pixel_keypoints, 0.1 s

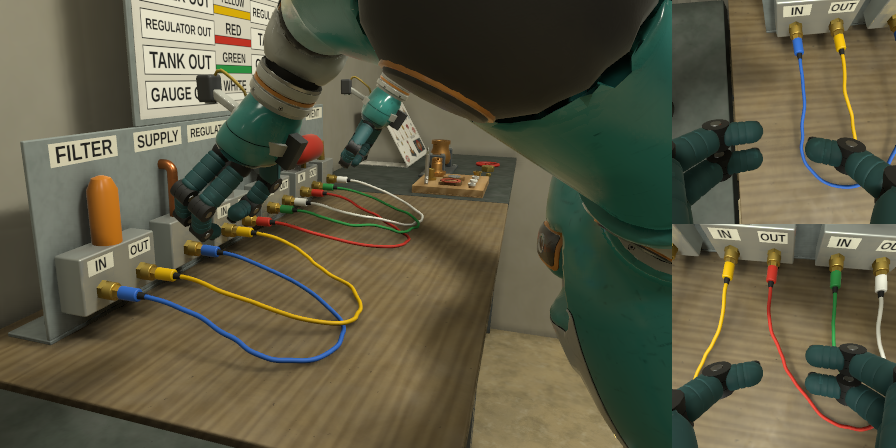R 17 -106 982, -51 79 32, 19 -26 95, 30, tips 0 -24 130, 12 23 130, -12 23 130. L -121 1 559, -47 75 46, 48 -22 85, 30, tips 0 24 129, 12 -23 130, -12 -23 131. Base. Camera 325, 1 -97 -26

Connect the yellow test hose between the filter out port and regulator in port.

R551320507513408506516402501t500500500i500501500m500500500 L430354500395493497366508503t500501500i500500501m500500500 B500500500
